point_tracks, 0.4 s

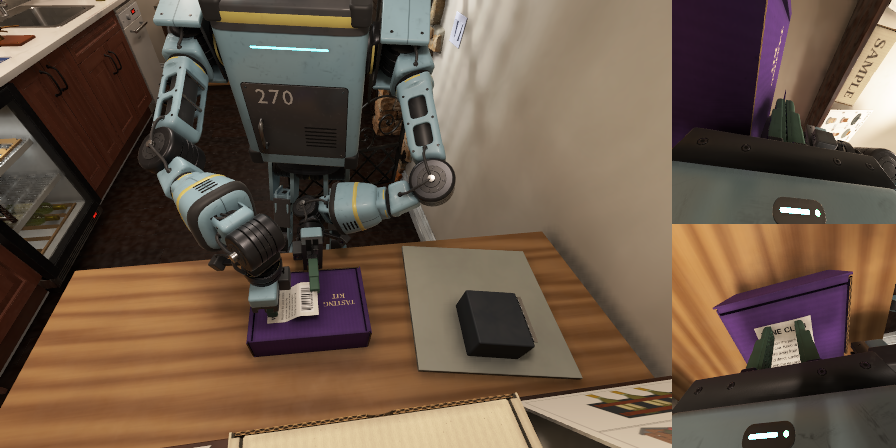R -133 168 633, -3 67 74, -9 -74 66, 30. L -46 135 649, 10 79 -61, 4 -61 -79, 0. Base. Camera 1495, 2 -67 -74
0: (263.2, 271.2, 0.543)
1: (271.2, 313.5, 0.616)
2: (272.4, 291.8, 0.649)
10: (310.6, 240.0, 0.722)
11: (313.5, 283.5, 0.641)
12: (313.7, 287.7, 0.656)
base: (0.000, 0.000, 0.000)

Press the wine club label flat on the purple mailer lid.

0: (263.3, 273.3, 0.547)
1: (271.2, 314.8, 0.621)
2: (272.4, 293.1, 0.653)
10: (310.6, 239.2, 0.718)
11: (313.6, 281.5, 0.632)
12: (313.7, 288.3, 0.657)
